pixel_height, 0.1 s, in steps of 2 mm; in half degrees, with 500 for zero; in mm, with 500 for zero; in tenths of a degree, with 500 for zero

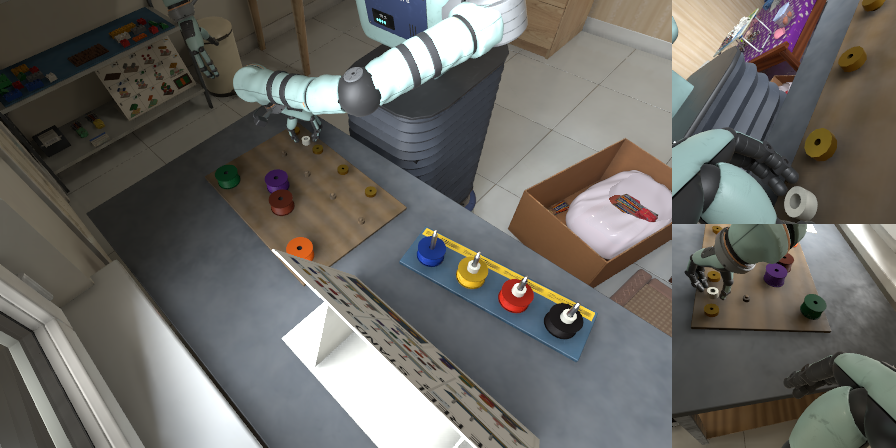R -363 599 1020, 30 89 33, 2 34 -94, 81, tips 13 -10 103, 18 89 104, 3 90 105. L -133 735 843, 0 100 0, -98 0 -18, 32, tips 13 -17 104, 21 -62 106, 5 -61 105. Base. Camera 1500, -6 80 60, 100 7 0

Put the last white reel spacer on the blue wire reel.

R214057450t500500500i500500500m500500500 L304137381500500500501t500500500i500500500m500501500 B500500500
